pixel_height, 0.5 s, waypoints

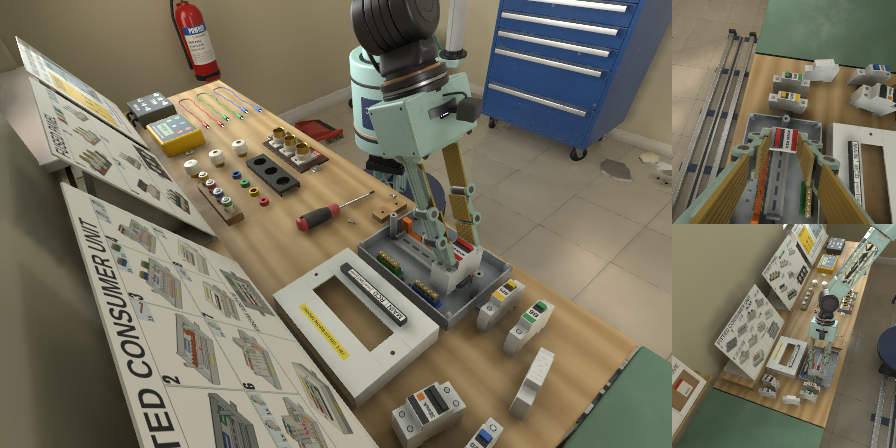R 148 433 413, 25 91 -33, -80 0 -61, 44. Base. Camera 534, -7 67 73, 100 10 0

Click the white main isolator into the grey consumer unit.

R453246086500500500486
